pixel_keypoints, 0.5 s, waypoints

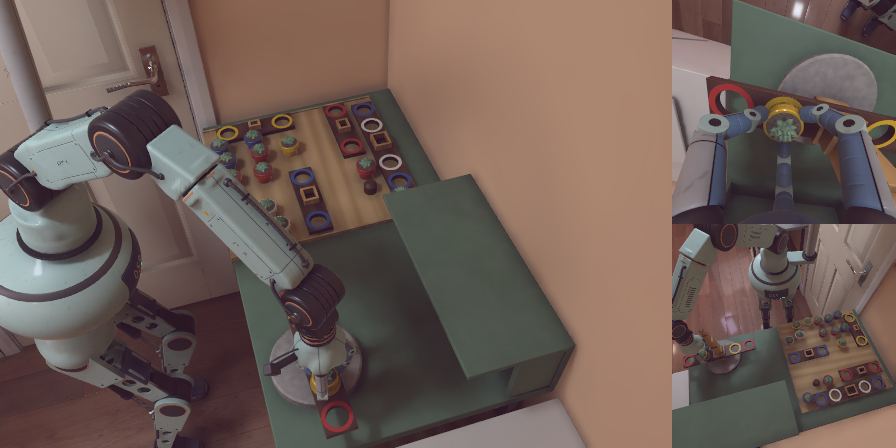R -22 270 1128, 5 65 76, -2 -76 65, 41, tips 0 -28 146, 23 14 146, -26 15 146. Base. Camera 1130, -4 -65 -76

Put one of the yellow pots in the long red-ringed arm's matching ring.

R482679510487759505487701513t500491500i508505500m493504500
